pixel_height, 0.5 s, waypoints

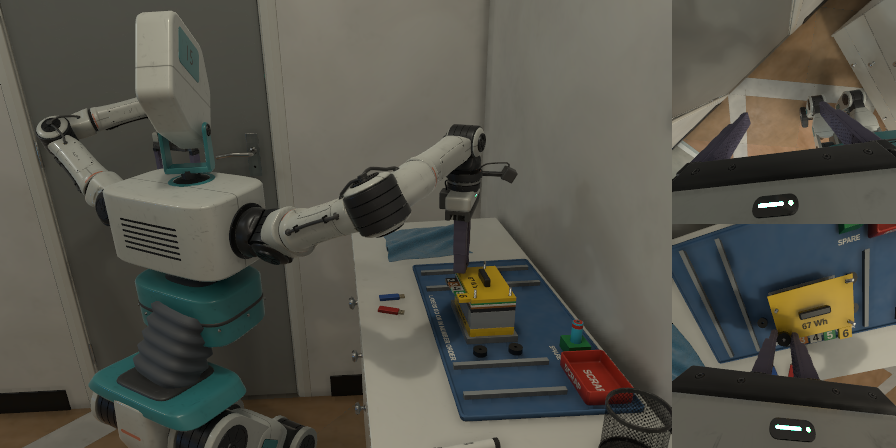R 232 496 1002, 0 100 0, -38 0 -93, 24. L -487 453 1522, 0 100 0, 86 0 -52, 128. Base. Camera 610, -2 37 93, 100 6 0

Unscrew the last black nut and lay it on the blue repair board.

R460263114500364500494 L181186157 B500500500
